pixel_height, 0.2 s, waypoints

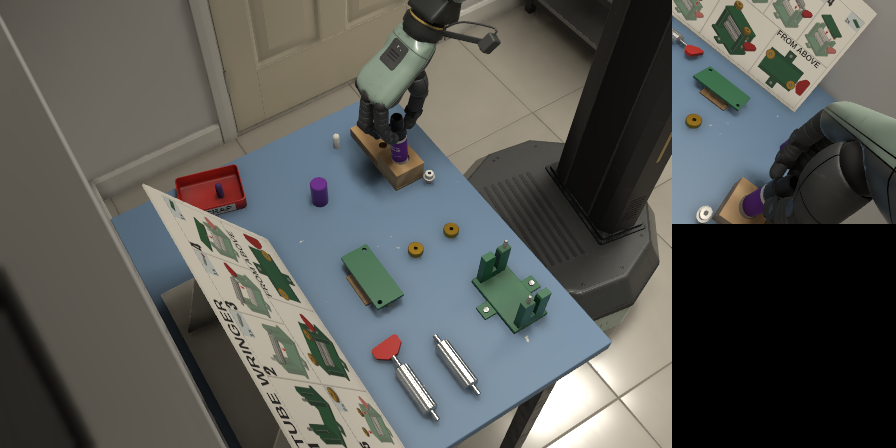R 62 911 797, 7 100 4, -84 8 -54, 19, tips 20 35 149, 30 72 149, 8 73 149, -13 52 67. Base. Camera 1036, -3 83 56, 100 4 0

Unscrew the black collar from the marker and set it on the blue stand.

R396128126499465500484t501525492i499493498m500490496r500500500 B500500500
